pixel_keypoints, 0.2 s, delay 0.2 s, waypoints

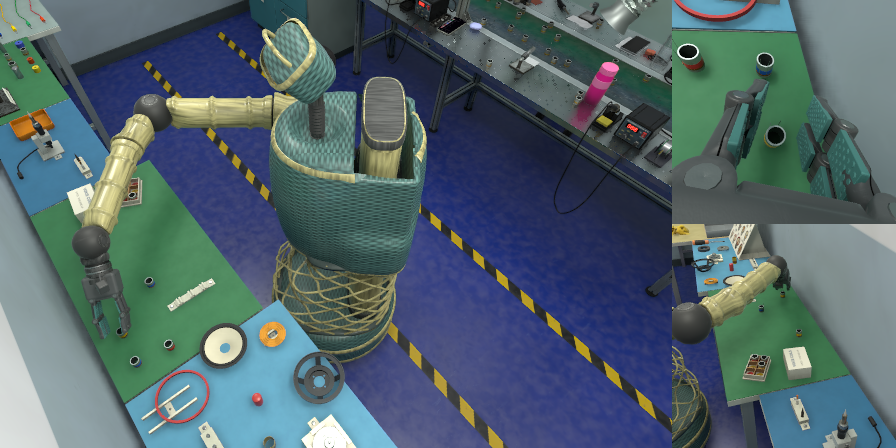R -584 271 1180, 18 97 16, -96 21 -17, 41. Camera 1987, 1 -59 -81

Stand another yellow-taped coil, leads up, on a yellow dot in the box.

R271591512293650512269659512
